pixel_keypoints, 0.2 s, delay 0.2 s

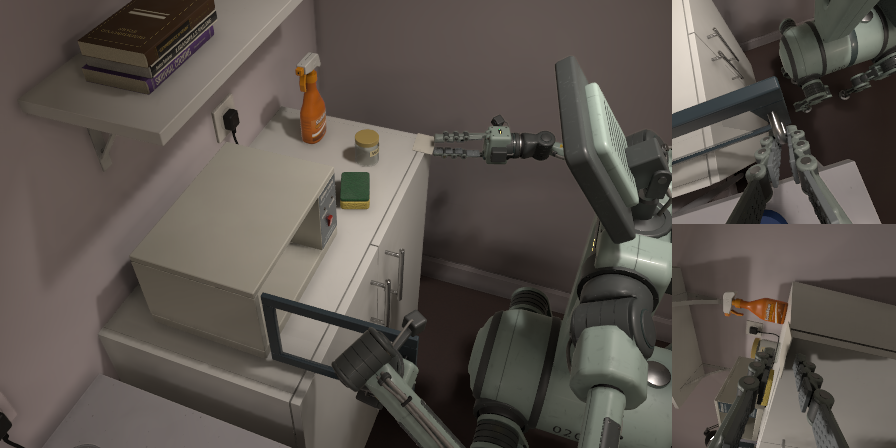R 261 -195 1585, -100 -2 7, 4 71 70, 28. L 97 245 986, 26 34 90, 87 32 -37, 9. Camera 1779, -4 -71 -70

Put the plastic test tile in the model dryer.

R651381501 L547720500567739502556732498
